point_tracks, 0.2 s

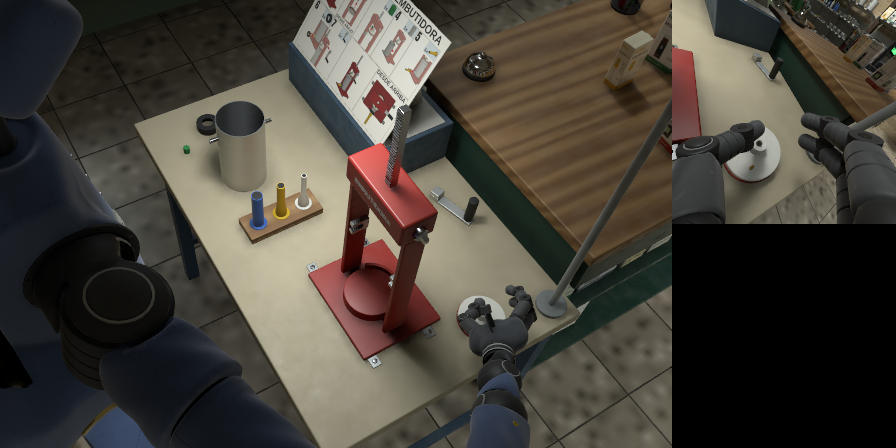R 333 161 1474, 19 -43 88, 92 -24 -31, 45, tips 0 -37 176, 15 31 178, -15 31 177. Base. Camera 1387, 5 -58 -81
0: (497.1, 333.9, 1.368)
1: (480.6, 303.9, 1.484)
2: (512.0, 297.5, 1.463)
3: (0.000, -0.037, 0.176)
4: (0.015, 0.031, 0.178)
5: (-0.015, 0.031, 0.177)
base: (0.000, 0.000, 0.000)

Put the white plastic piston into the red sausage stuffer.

0: (490.5, 344.8, 1.383)
1: (478.0, 302.3, 1.484)
2: (508.5, 302.2, 1.466)
3: (0.000, -0.035, 0.177)
4: (0.015, 0.033, 0.179)
5: (-0.015, 0.034, 0.178)
